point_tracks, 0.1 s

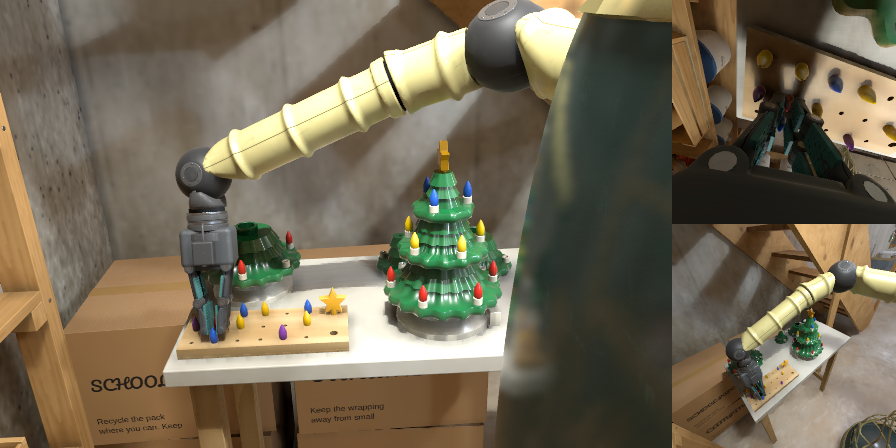R -192 153 913, 6 100 6, 100 -6 -1, 12. Base. Camera 504, -6 -93 -36
0: (208.4, 244.0, 0.905)
1: (204.0, 319.7, 0.913)
2: (223.8, 318.6, 0.912)
base: (0.000, 0.000, 0.000)

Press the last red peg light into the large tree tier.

0: (207.9, 237.3, 0.901)
1: (207.0, 313.2, 0.909)
2: (219.6, 312.5, 0.909)
